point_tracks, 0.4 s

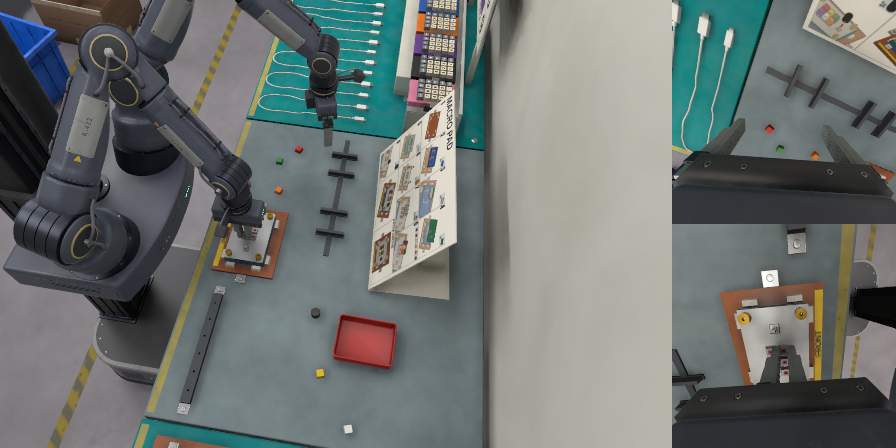R -222 21 1235, -2 53 85, -99 -15 7, 10. L -31 -257 1323, -2 54 84, 18 83 -52, 110. Base. Camera 1912, 2 -53 -85
0: (236.6, 204.0, 1.134)
1: (249.5, 232.8, 1.234)
2: (237.5, 230.9, 1.236)
10: (322.9, 88.7, 1.222)
11: (327.2, 142.5, 1.289)
12: (318.9, 106.0, 1.357)
base: (0.000, 0.000, 0.000)

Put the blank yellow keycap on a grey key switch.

0: (236.2, 199.8, 1.103)
1: (254.0, 230.5, 1.202)
2: (233.3, 227.4, 1.206)
10: (323.0, 88.9, 1.222)
11: (327.3, 142.6, 1.290)
12: (319.0, 106.0, 1.357)
